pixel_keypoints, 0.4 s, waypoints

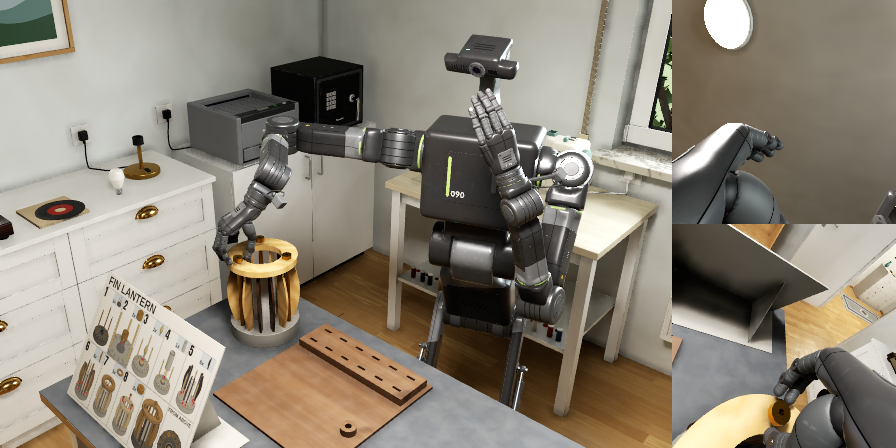R -240 81 1664, 1 89 45, -92 18 -35, 32, tips 15 23 124, 24 70 125, 6 70 125, -10 40 65, -22 40 59. L 328 -245 1477, -34 -81 47, 22 42 88, 96, tips 15 12 123, 21 -106 124, 4 -106 125, -13 -107 122, -28 -104 102. Base. Camera 1885, 0 -90 -44

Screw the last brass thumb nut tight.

R398481501408540509396556490t500500500i500500500m500500500r500500500l501499501 L675393500650352500648307500 B500500500
